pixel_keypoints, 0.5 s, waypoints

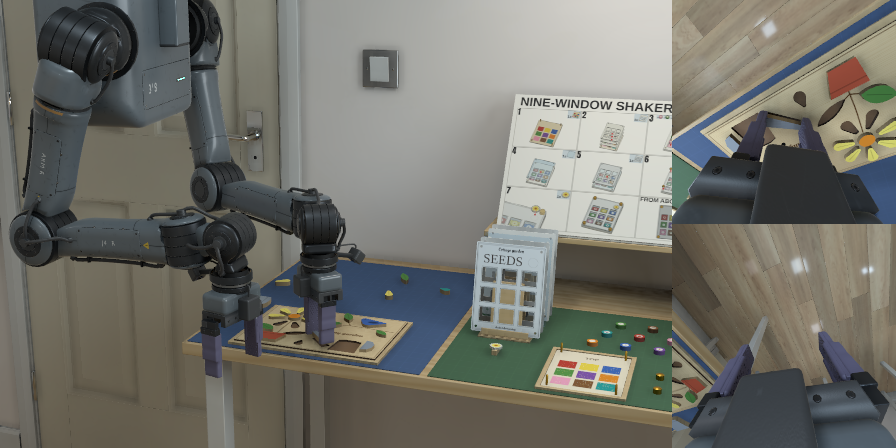R -169 222 1696, 1 96 26, -55 22 -81, 94. L -30 200 1907, 0 97 26, -46 -23 86, 47. Base. Camera 720, 0 -97 -26

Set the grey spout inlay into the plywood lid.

R395596500 L482574502473654505493676498
